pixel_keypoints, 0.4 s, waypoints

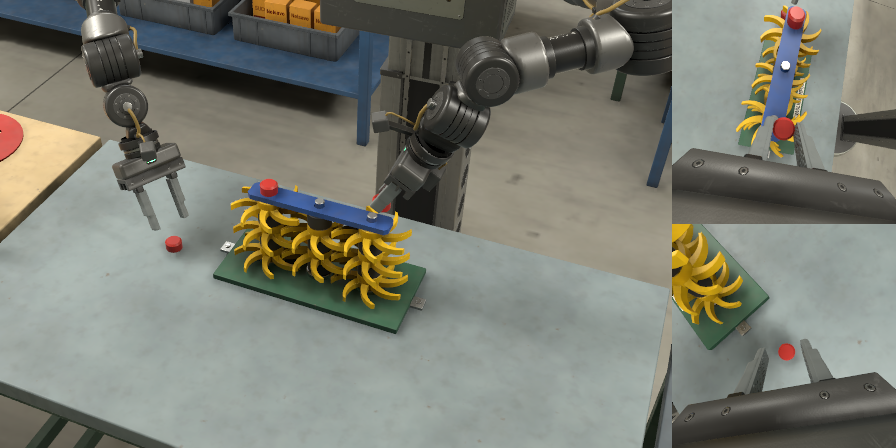R -297 -12 1563, 30 91 27, -79 40 -46, 46. L 75 -43 1405, -47 53 71, 38 -60 70, 29. Base. Camera 1932, 1 -76 -65

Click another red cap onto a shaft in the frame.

R308396501349480501316501501 L577399493539459486535470500 B500500500
